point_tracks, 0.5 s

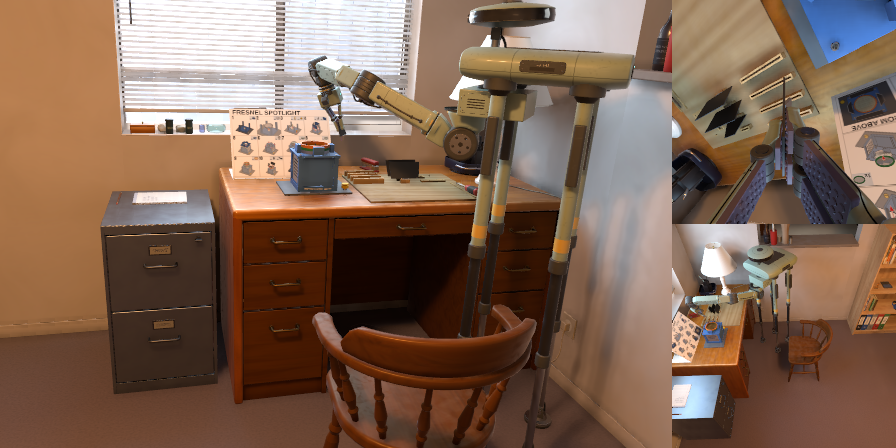R 16 -391 2357, 33 87 36, -91 19 36, 1. Base. Camera 576, 5 -95 -31
0: (329.2, 96.3, 2.314)
1: (341.5, 124.3, 2.354)
2: (336.7, 125.6, 2.361)
base: (0.000, 0.000, 0.000)

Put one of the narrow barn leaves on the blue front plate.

0: (306.7, 90.6, 2.207)
1: (319.0, 118.9, 2.265)
2: (314.0, 120.6, 2.266)
